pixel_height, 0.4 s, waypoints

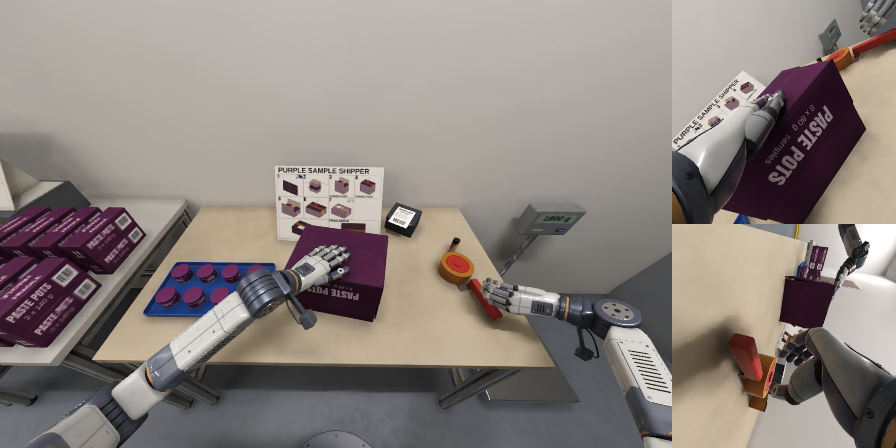R 474 599 353, -15 53 83, -99 -4 -15, 43, tips 15 17 124, 21 76 125, 4 76 126, -12 77 122, -28 79 109. L -28 542 343, 22 94 25, -60 34 -72, 30, tips 56 -104 74, 27 -144 97, 5 -154 101, -18 -145 97, -40 -122 85. Base. Head 0 43. Camera 688, 0 68 73, 100 0 0

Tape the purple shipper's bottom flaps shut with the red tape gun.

R488296050500500500485t500509498i500496499m500496499r500497500l500497500 L325284137495501503484t500500500i500503503m503509509r500502502l500500499 B500500500 E501500
